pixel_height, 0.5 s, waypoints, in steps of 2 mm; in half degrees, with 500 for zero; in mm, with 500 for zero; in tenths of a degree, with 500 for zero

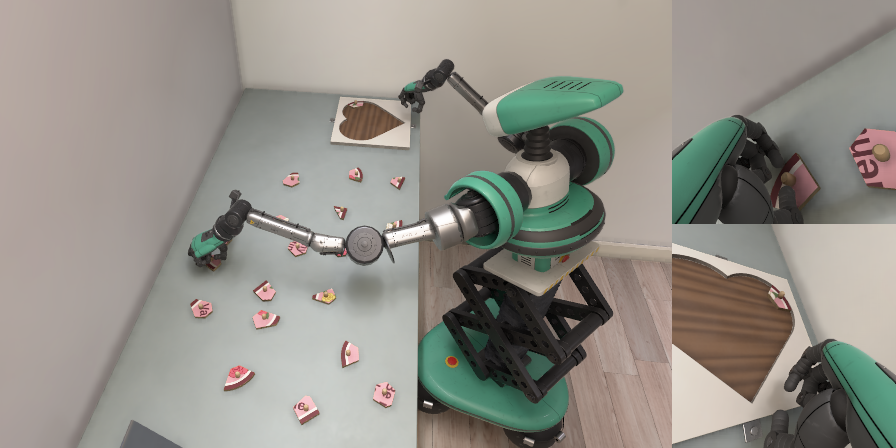R 280 1056 1664, -1 100 0, -69 -1 73, 11, tips 18 29 106, 17 66 108, 6 43 74, -10 40 66, -21 39 59. L -349 1111 972, 0 100 1, 100 0 6, 10, tips 17 -29 106, 18 -65 108, 6 -43 74, -10 -40 66, -21 -39 60. Base. Camera 1942, 0 70 71, 100 0 0

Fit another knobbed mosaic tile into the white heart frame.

R409109443500500500501t500500500i500500500m500500500r500500499l500500500 L210261413500500500499t500500500i500501500m500500500r500500500l500500500 B500500500
